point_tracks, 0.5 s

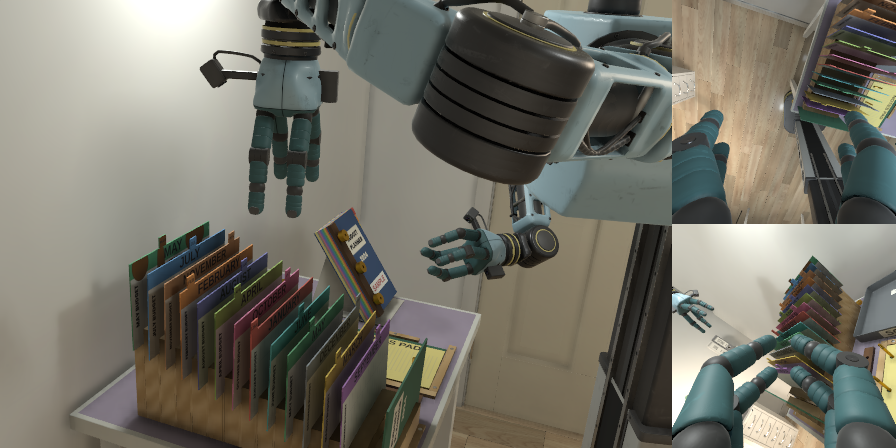R 171 56 1152, -90 6 -43, -34 53 78, 13, tips 18 -15 131, 19 14 131, -19 14 131, -19 -15 131. L -53 -42 713, -6 94 33, 11 -33 94, 112, tips 19 66 131, 19 -66 131, -19 -66 131, -19 66 131. Base. Camera 663, 6 -94 -33
0: (490.1, 250.0, 1.204)
1: (438.7, 250.6, 1.139)
2: (430.2, 260.1, 1.165)
3: (0.018, -0.015, 0.131)
4: (0.019, 0.014, 0.131)
5: (-0.019, 0.014, 0.131)
6: (-0.019, -0.015, 0.131)
10: (289.3, 69.3, 0.674)
11: (295.6, 168.4, 0.775)
12: (273.7, 201.9, 0.652)
13: (0.019, 0.066, 0.131)
14: (0.019, -0.066, 0.131)
15: (-0.019, -0.066, 0.131)
16: (-0.019, 0.066, 0.131)
base: (0.000, 0.000, 0.000)

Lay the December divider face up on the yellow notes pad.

0: (459.7, 231.5, 1.201)
1: (421.7, 239.9, 1.111)
2: (408.3, 244.7, 1.135)
10: (289.3, 69.4, 0.673)
11: (295.5, 168.4, 0.775)
12: (273.6, 202.0, 0.651)
